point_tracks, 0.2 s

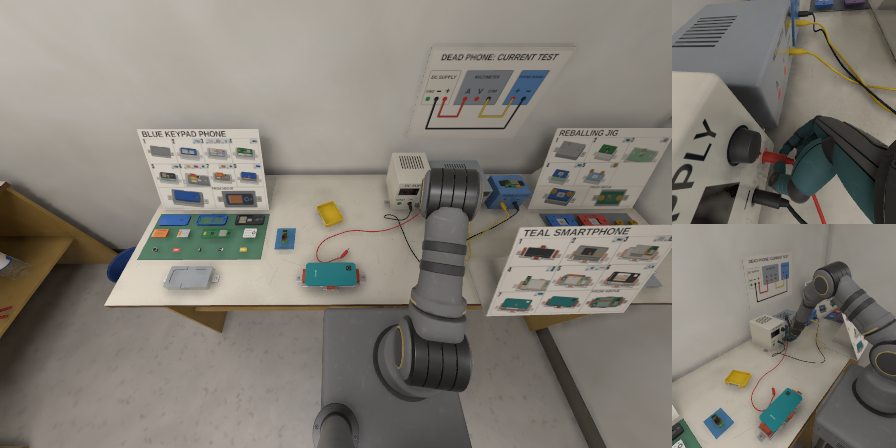R 326 -62 902, -30 -19 94, 83 42 35, 2, tips 13 27 91, 16 45 92, 5 38 53. Base. Camera 736, 0 -57 -82
0: (441.4, 211.6, 0.790)
1: (416.9, 205.8, 0.898)
2: (421.0, 208.4, 0.906)
3: (0.013, 0.027, 0.091)
4: (0.016, 0.045, 0.092)
5: (0.005, 0.038, 0.053)
base: (0.000, 0.000, 0.000)

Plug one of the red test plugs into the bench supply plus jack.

0: (441.4, 211.4, 0.791)
1: (417.2, 205.8, 0.899)
2: (420.9, 208.1, 0.906)
3: (0.015, 0.032, 0.088)
4: (0.017, 0.039, 0.089)
